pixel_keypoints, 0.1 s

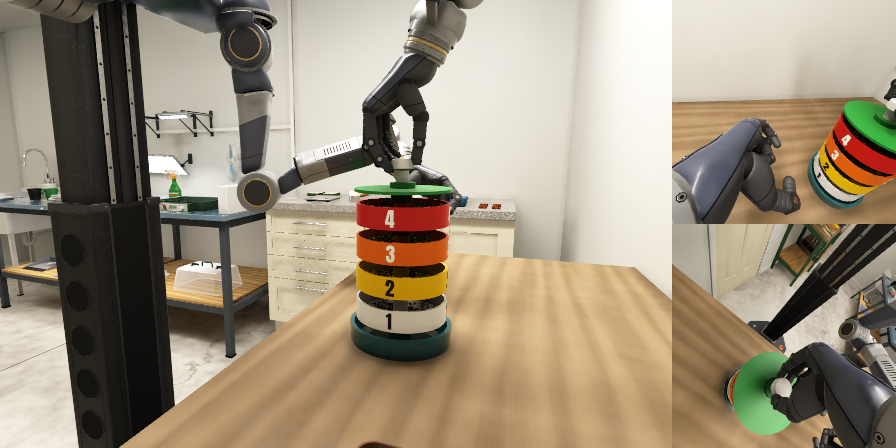R 91 -90 564, 22 97 8, -91 18 36, 23, tips 16 28 124, 21 66 126, 3 66 126, -12 59 122, -28 61 109. L 159 -13 740, -26 81 -53, -93 -5 38, 29, tips 16 -16 107, 16 -77 108, 6 -43 74, -10 -40 66, -22 -40 59. Base. Camera 268, -1 -99 -16

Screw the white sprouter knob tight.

R550276522571400498556407508t503529489i499481494m501490497r500501500l500500500 L595415500571487501601488499t500500500i500500500m500500500r500500500l500500500 B500500500
